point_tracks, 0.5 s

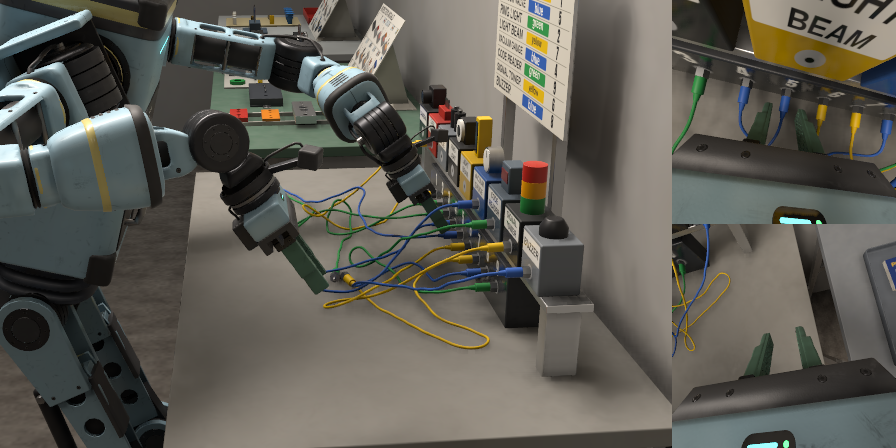R -25 63 1188, 55 77 32, 9 32 -94, 33. L 187 -3 1741, 53 78 32, 11 31 -94, 33. Base. Camera 649, 0 -94 -33
0: (257.9, 198.6, 1.149)
1: (313.0, 266.8, 1.212)
2: (316.2, 282.9, 1.163)
10: (405.0, 167.6, 1.702)
11: (442.2, 225.8, 1.716)
12: (436.0, 216.6, 1.766)
base: (0.000, 0.000, 0.000)

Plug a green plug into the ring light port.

0: (257.6, 198.4, 1.149)
1: (312.7, 266.7, 1.212)
2: (315.9, 282.7, 1.163)
10: (349.2, 135.5, 1.686)
11: (384.7, 196.5, 1.687)
12: (386.2, 188.0, 1.737)
